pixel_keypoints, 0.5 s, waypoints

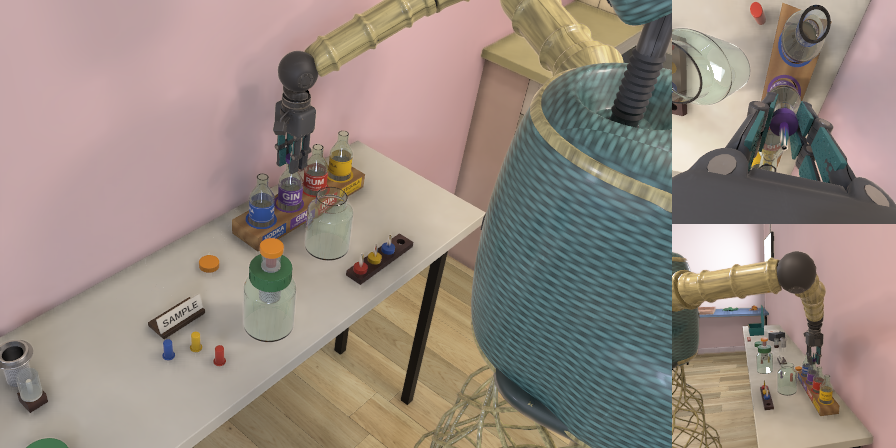R -102 -150 1790, -9 76 64, -73 -49 48, 28. Base. Camera 1197, 8 -77 -63

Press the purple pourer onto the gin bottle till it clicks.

R459339502466414499445395504 B500500500
